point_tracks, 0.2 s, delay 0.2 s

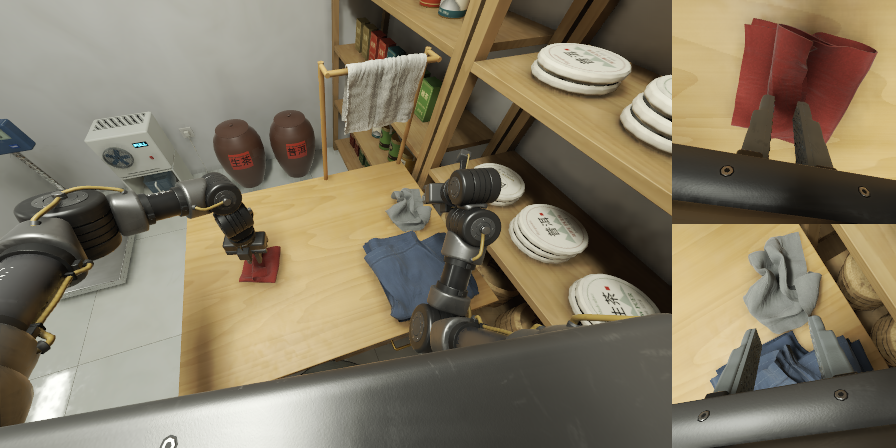R 279 -72 697, 4 1 100, 100 0 -4, 45. L -255 110 772, -2 59 81, 100 -5 6, 19. Base. Head -9 54. Camera 1545, 0 -58 -81
0: (452.5, 191.7, 0.577)
1: (422.2, 197.5, 0.698)
2: (445.5, 197.4, 0.696)
10: (243.0, 237.5, 0.675)
11: (260.0, 257.9, 0.773)
12: (247.2, 258.5, 0.771)
base: (0.000, 0.000, 0.000)
head: (-0.149, 0.949)

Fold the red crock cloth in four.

10: (260.0, 239.9, 0.683)
11: (272.0, 259.8, 0.781)
12: (263.3, 260.2, 0.779)
head: (-0.151, 0.949)
